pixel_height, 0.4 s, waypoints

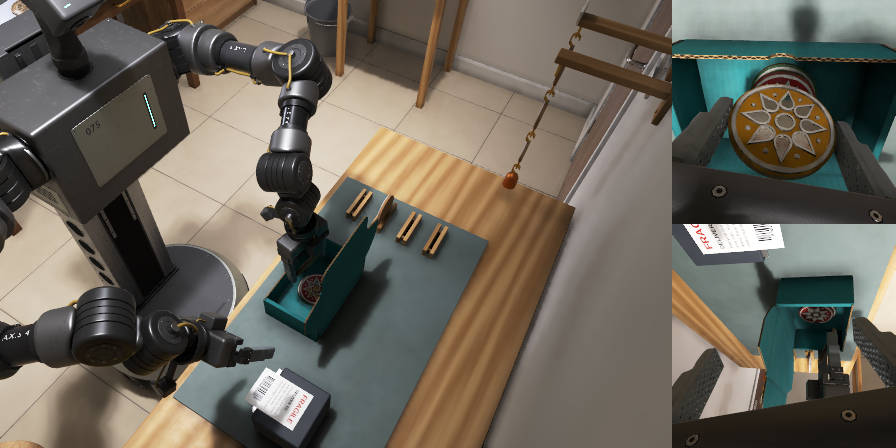R -140 860 387, 48 79 38, -83 27 49, 110. L -33 978 627, 7 100 -4, 68 -2 74, 83. Base. Camera 1090, 3 80 60, 100 -3 0

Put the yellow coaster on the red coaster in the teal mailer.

R241339230 L311274071500500500496 B500500500
